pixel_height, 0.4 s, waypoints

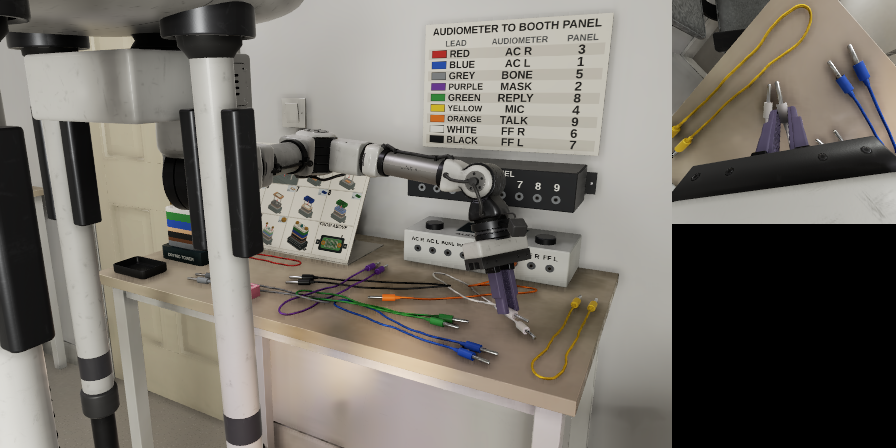R 295 389 894, 17 94 -31, -89 1 -46, 12. Base. Camera 438, 0 26 97, 100 1 0

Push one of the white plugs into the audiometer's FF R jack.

R512288068499437500488 B499500500
